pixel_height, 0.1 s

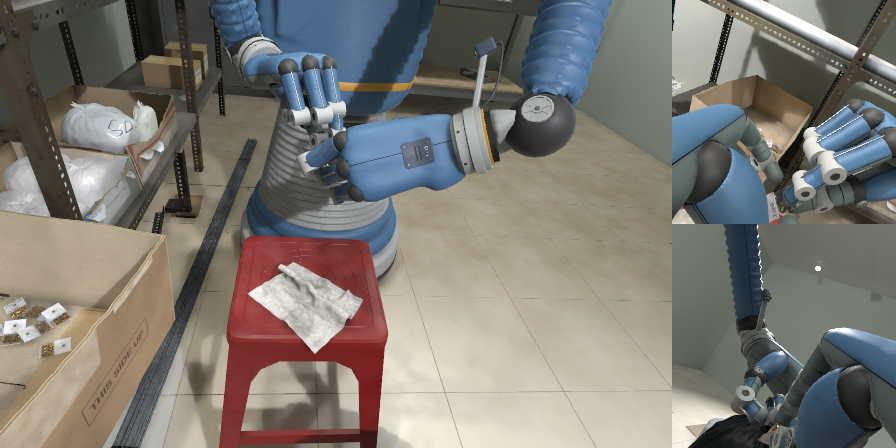R 22 287 619, 41 70 -59, 36 -71 -60, 0, tips 26 59 197, 30 87 199, 11 72 102, -19 69 90. L 29 308 605, -42 58 70, 84 -4 54, 27, tips 29 -38 179, 30 -112 182, 11 -70 112, -18 -66 99. Camera 700, 6 58 81, 99 -11 0

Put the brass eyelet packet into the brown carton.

R330146413t500506499i501492497m500500500r500500500 L333161392500500500507t498505506i498494507m500500507r500501506
